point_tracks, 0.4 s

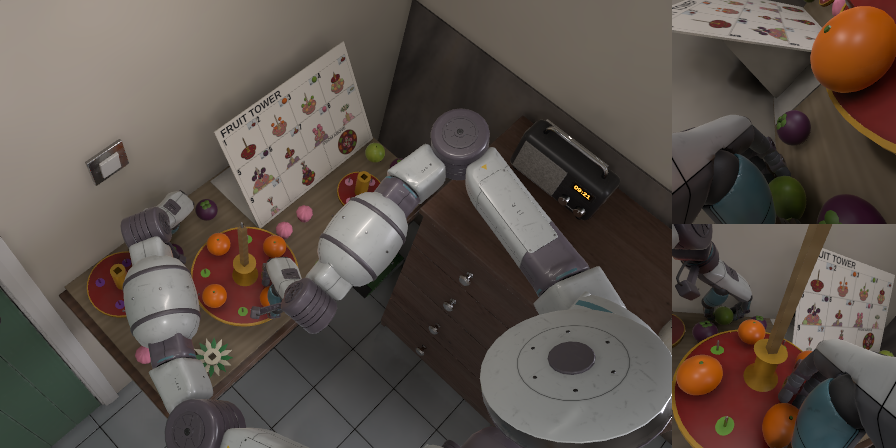R -146 163 1560, -27 49 83, -12 -87 47, 57, tips 21 19 153, 30 96 155, 5 97 155. L -414 -4 1708, -40 26 88, -49 75 -44, 45, tips 21 -26 153, 30 -92 155, 6 -91 154. Base. Camera 1577, 9 -47 -88
0: (281.5, 272.4, 1.460)
1: (271.6, 311.0, 1.542)
2: (269.1, 279.5, 1.578)
3: (0.021, 0.019, 0.153)
4: (0.030, 0.096, 0.155)
5: (0.005, 0.097, 0.155)
10: (176.8, 207.9, 1.602)
11: (159.5, 231.4, 1.694)
12: (175.2, 211.7, 1.722)
13: (0.021, -0.026, 0.153)
14: (0.030, -0.092, 0.155)
15: (0.006, -0.091, 0.154)
base: (0.000, 0.000, 0.000)

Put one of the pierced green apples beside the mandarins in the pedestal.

0: (292.6, 253.0, 1.430)
1: (282.0, 294.3, 1.509)
2: (276.7, 262.9, 1.545)
4: (0.030, 0.097, 0.155)
10: (175.3, 193.9, 1.545)
11: (159.1, 216.8, 1.639)
12: (171.5, 201.2, 1.661)
13: (0.022, -0.042, 0.150)
14: (0.030, -0.079, 0.153)
15: (0.006, -0.085, 0.153)
